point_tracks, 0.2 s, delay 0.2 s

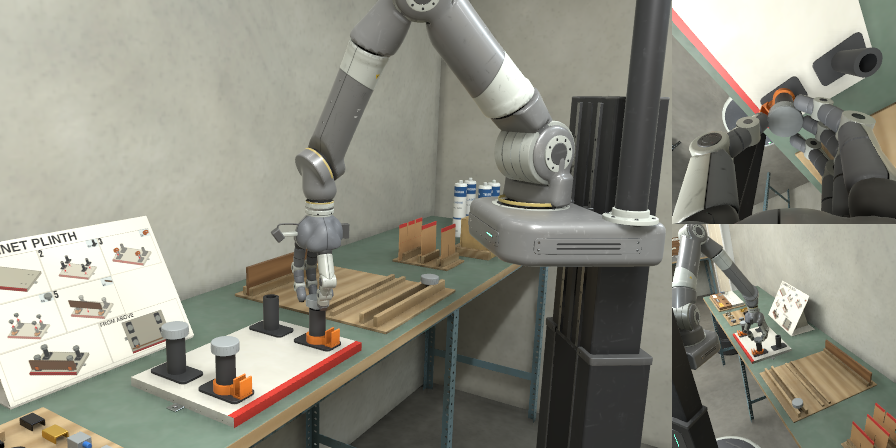R -38 150 1325, -2 97 22, -32 -22 92, 43, tips 0 -32 176, 30 21 176, 0 34 179, -30 20 176. Base. Camera 535, 1 -98 -20
0: (318.1, 238.7, 1.299)
1: (321.7, 298.1, 1.296)
2: (313.2, 288.6, 1.354)
3: (0.000, -0.032, 0.176)
4: (0.030, 0.021, 0.176)
5: (0.000, 0.034, 0.179)
6: (-0.030, 0.020, 0.176)
base: (0.000, 0.000, 0.000)

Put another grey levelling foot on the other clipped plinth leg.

0: (316.3, 239.2, 1.299)
1: (309.6, 296.9, 1.306)
2: (323.5, 290.8, 1.345)
3: (0.000, -0.019, 0.172)
5: (0.000, 0.020, 0.175)
